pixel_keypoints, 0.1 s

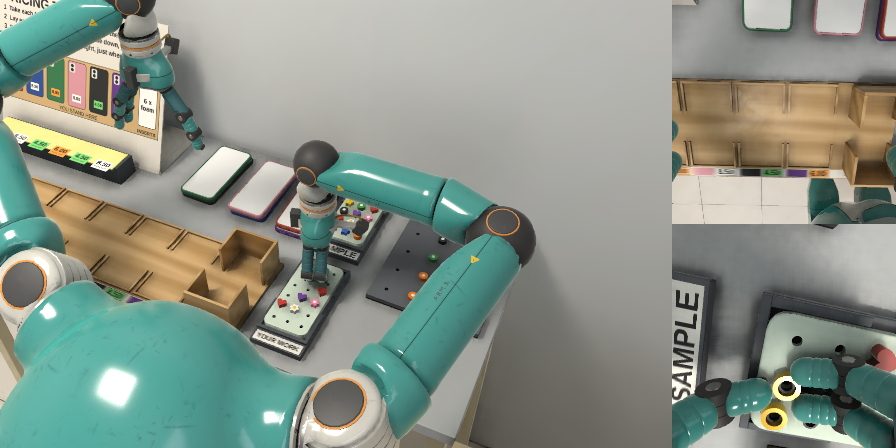R -28 79 1231, 1 73 69, -17 68 -72, 10, tips 0 -15 129, 12 12 131, -12 12 130. L -289 -155 1155, 0 73 69, 90 31 -32, 126, tips 0 75 145, 12 -74 147, -12 -74 147. Base. Camera 928, 0 -72 -69

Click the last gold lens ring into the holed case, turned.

R482489498485554500482575497t500501500i500501500m500502501 L310261500 B500500500
